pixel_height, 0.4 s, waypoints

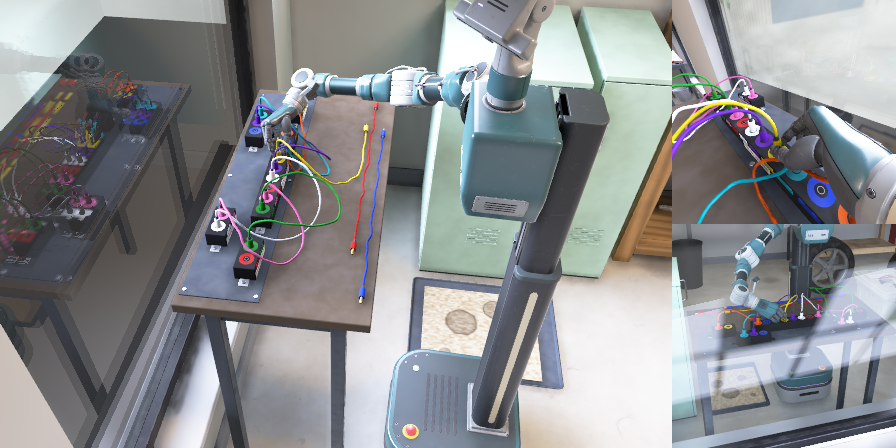R -157 1058 1413, 8 72 -69, -92 -22 -34, 0, tips 25 41 124, 16 59 126, 6 45 63, -10 43 55, -22 42 51. Base. Camera 1120, 0 69 73, 100 0 0

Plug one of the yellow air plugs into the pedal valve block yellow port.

R279157043498499498500t497538478i509459475m500500500r500500500l500500500 B500500500
